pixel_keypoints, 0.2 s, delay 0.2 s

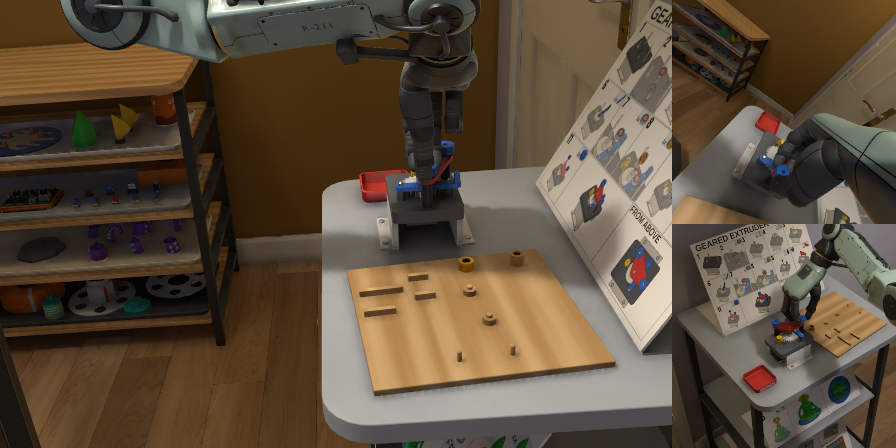R 110 -75 932, 8 89 45, 8 -45 89, 14, tips 21 39 148, 31 71 149, 7 73 149, -14 52 67. Camera 483, -7 -89 -45

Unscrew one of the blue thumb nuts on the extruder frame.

R588264500596414498584398502t500499500i500501500m500501500r500500500
